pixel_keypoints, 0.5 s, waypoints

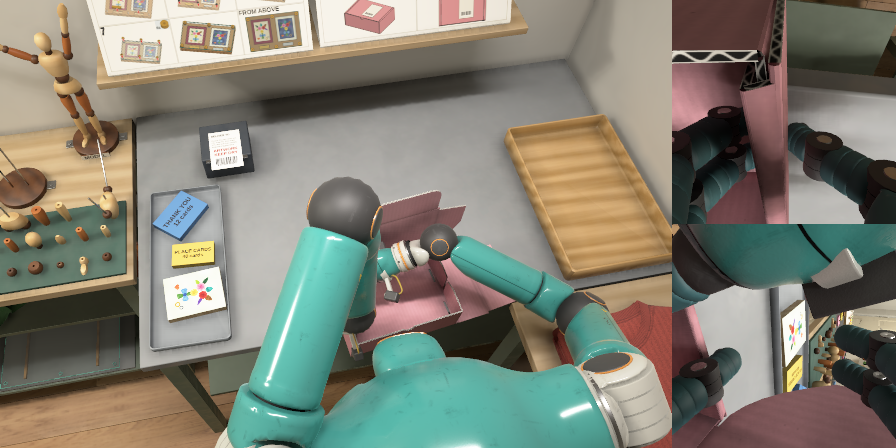R -12 126 1141, -89 39 22, -38 -40 -83, 55, tips 0 -34 144, 12 38 146, -12 37 146. L 11 203 1196, -9 22 97, -97 20 -13, 3, tips 0 8 143, 12 -13 145, -12 -11 146. Base. Camera 1944, 1 -52 -85

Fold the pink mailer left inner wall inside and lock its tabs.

R548567519503608522487589516t500489501i500500500m500500500 L510637501500644501508641500t500478487i500517493m500524488 B500500500
